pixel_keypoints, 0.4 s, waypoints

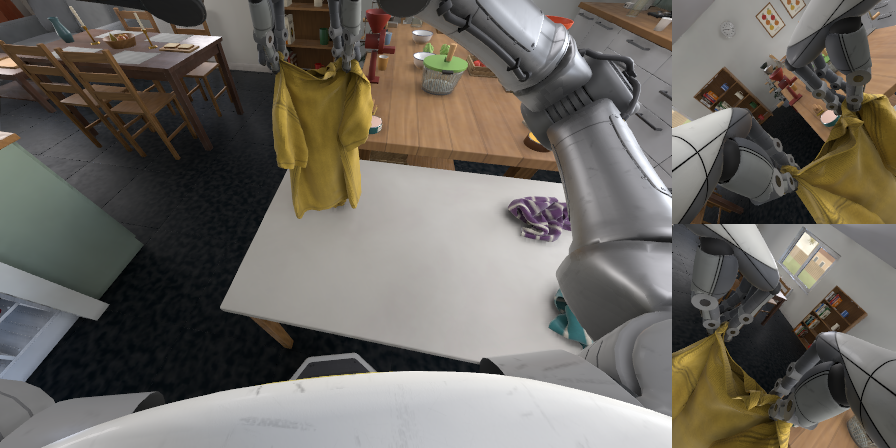R 15 -304 412, -2 42 91, -42 -83 37, 1, tips 17 40 136, 25 56 136, 7 57 137, -11 51 132. L -108 -294 404, -2 42 91, -26 87 -41, 0, tips 17 -44 135, 27 -57 137, 6 -48 133, -11 -51 132. Base. Camera 1411, 0 -60 -80

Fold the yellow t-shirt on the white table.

R512124500509256503506249498t503526490i497484494m499491495 L419124500437262497443251503t502478491i495516493m500502499r500500500 B500500500
